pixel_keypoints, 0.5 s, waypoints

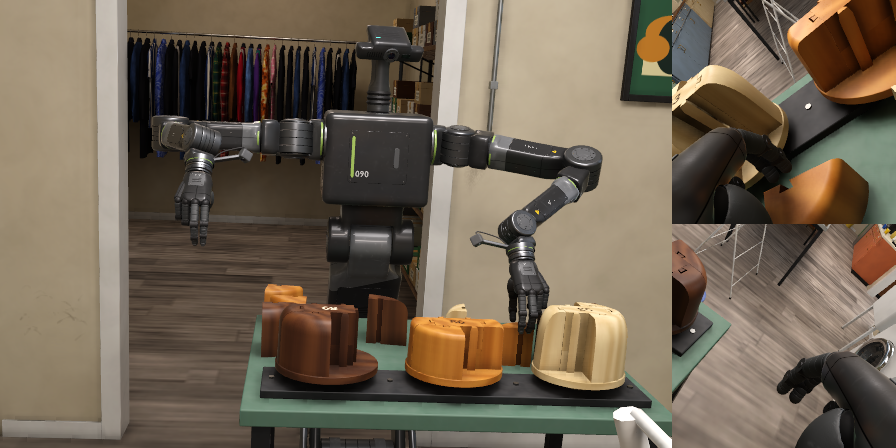R -295 24 1629, -5 98 20, 4 20 -98, 70, tips 15 4 125, 24 89 126, 7 89 125, -9 40 66, -22 39 60. L 412 221 1675, -4 98 18, -11 -19 98, 63, tips 15 -8 124, 24 -86 126, 6 -85 125, -10 -40 66, -21 -39 60. Base. Camera 623, 5 -98 -20

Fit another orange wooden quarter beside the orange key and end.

R366434500368508502363523498t500500500i500500500r500499499l500500500 L685578502674648497685662506t500493500i500509500m500509500r500500500l500500500 B500500500
